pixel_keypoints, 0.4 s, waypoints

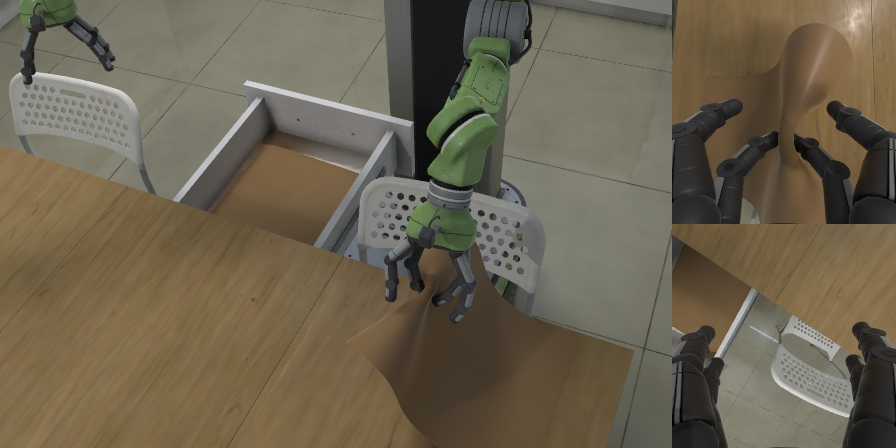R -491 -290 1485, 11 76 64, -99 17 -3, 126, tips 18 -74 147, 18 74 147, -18 74 147, -18 -74 147. L 132 109 1166, -15 92 36, -89 -28 35, 80, tips 18 49 147, 18 -48 147, -18 -9 147, -18 8 146. Camera 1904, -9 -66 -74

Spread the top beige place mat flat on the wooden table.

R212173500 L560521566516612564577644564t500500500i500500500m500505498r500496498
